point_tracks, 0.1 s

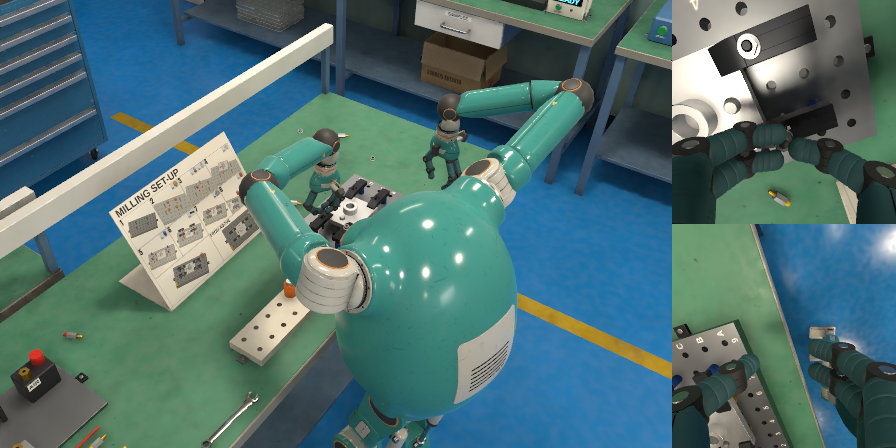R 292 -125 1892, -3 75 66, 65 52 -56, 42, tips 0 -30 146, 12 28 146, -12 29 147. L -36 -35 1883, -4 75 66, -84 33 -42, 2, tips 0 12 130, 12 -6 131, -12 -7 131. Base. Camera 1311, 1 -75 -66
0: (444.3, 143.3, 1.812)
1: (430.6, 173.3, 1.909)
2: (446.6, 183.8, 1.875)
3: (0.000, -0.030, 0.146)
4: (0.012, 0.028, 0.146)
5: (-0.012, 0.029, 0.147)
10: (323.4, 176.5, 1.803)
11: (319.0, 211.8, 1.878)
12: (325.6, 209.3, 1.887)
13: (0.000, 0.012, 0.130)
14: (0.012, -0.006, 0.131)
15: (-0.012, -0.007, 0.131)
base: (0.000, 0.000, 0.000)

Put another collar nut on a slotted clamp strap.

4: (0.012, 0.029, 0.146)
10: (323.1, 177.3, 1.806)
11: (318.9, 212.4, 1.881)
12: (325.0, 210.1, 1.889)
13: (0.000, 0.008, 0.128)
14: (0.012, -0.004, 0.129)
15: (-0.012, -0.005, 0.129)
